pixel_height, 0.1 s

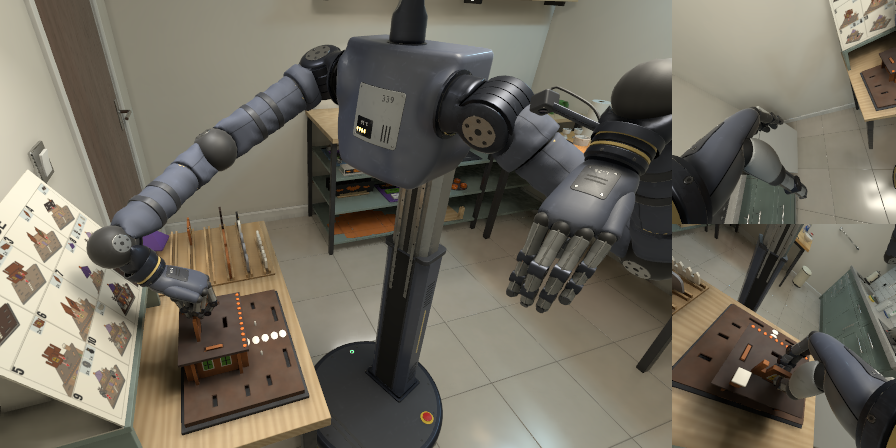R -274 582 564, -1 100 3, 97 0 24, 6, tips 14 34 125, 24 55 126, 6 56 125, -10 42 56, -22 42 51. L 259 284 358, 0 100 0, 74 0 68, 96, tips 15 12 123, 21 -106 124, 4 -106 125, -13 -107 122, -28 -104 102. Base. Camera 731, 2 54 84, 100 -3 0

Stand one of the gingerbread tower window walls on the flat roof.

R195309153500500500507t500496500i499504500m500504500r500500500l501499501 L540268448 B500500500
